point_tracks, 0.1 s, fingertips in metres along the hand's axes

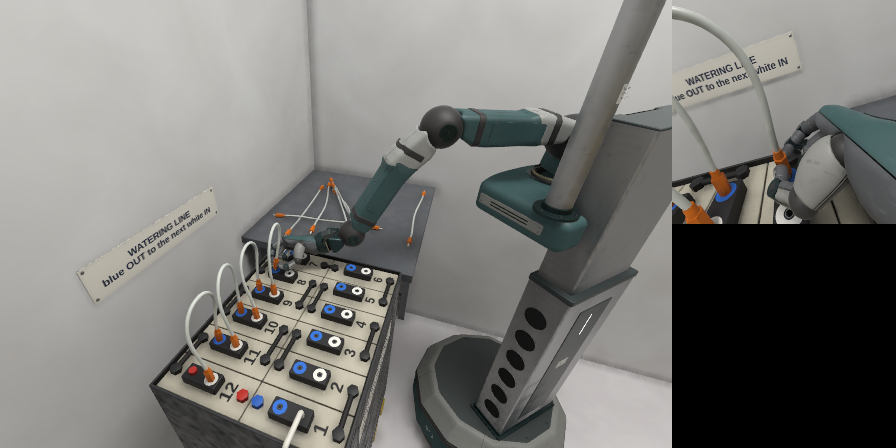R -173 117 891, -64 73 -25, -73 -46 51, 2, tips 17 34 107, 19 58 109, 7 45 63. Base. Camera 1479, -1 -84 -54
0: (301.6, 233.4, 0.921)
1: (275.7, 267.1, 0.885)
2: (270.6, 262.8, 0.896)
3 thumb: (0.017, 0.034, 0.107)
4 index: (0.019, 0.058, 0.109)
5 middle: (0.007, 0.045, 0.063)
base: (0.000, 0.000, 0.000)

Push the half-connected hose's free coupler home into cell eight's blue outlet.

0: (300.9, 234.1, 0.925)
1: (274.8, 267.5, 0.890)
2: (270.3, 263.8, 0.900)
3 thumb: (0.020, 0.060, 0.089)
4 index: (0.025, 0.032, 0.086)
